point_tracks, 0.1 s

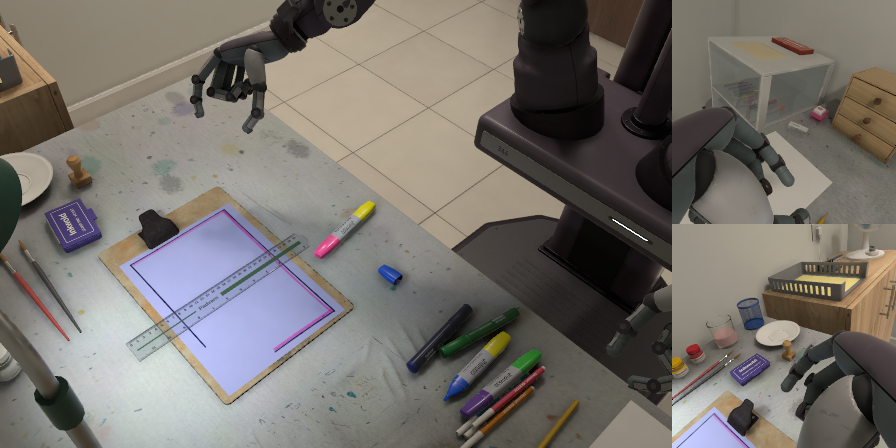R -173 -165 979, -30 95 9, -90 -32 29, 46, tips 15 -1 139, 15 84 139, 7 35 80, -9 32 70, -23 32 62. L 315 149 679, -68 62 39, -28 -71 64, 11, tips 16 -22 140, 15 -62 141, 6 -35 80, -9 -32 70, -22 -32 62. Camera 1523, 0 -68 -74
0: (245.3, 40.7, 0.968)
1: (241.2, 122.0, 0.970)
2: (205.1, 110.7, 0.989)
3: (0.015, -0.001, 0.139)
4: (0.015, 0.084, 0.139)
5: (0.007, 0.035, 0.080)
6: (-0.009, 0.032, 0.070)
7: (-0.023, 0.032, 0.062)
10: (732.1, 297.7, 0.633)
11: (620.6, 350.0, 0.689)
12: (637.4, 374.6, 0.669)
13: (0.016, -0.022, 0.140)
14: (0.015, -0.062, 0.141)
15: (0.006, -0.035, 0.080)
16: (-0.009, -0.032, 0.070)
17: (-0.022, -0.032, 0.062)

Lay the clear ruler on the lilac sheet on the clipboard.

done
